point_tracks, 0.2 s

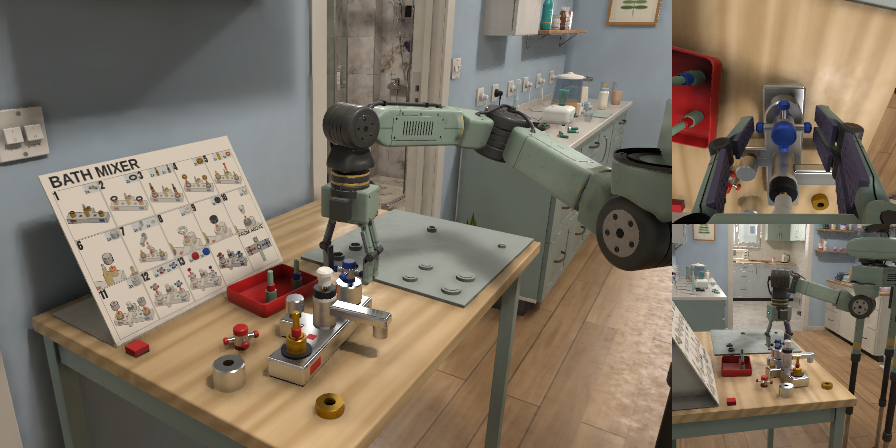R 23 75 962, 0 94 34, 89 15 -42, 67. Base. Camera 495, 0 -94 -34
0: (349.1, 200.4, 0.921)
1: (326.0, 261.9, 0.980)
2: (371.3, 271.3, 0.944)
base: (0.000, 0.000, 0.000)

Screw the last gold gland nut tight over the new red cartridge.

0: (349.3, 182.8, 0.908)
1: (325.6, 246.4, 0.966)
2: (371.9, 255.0, 0.931)
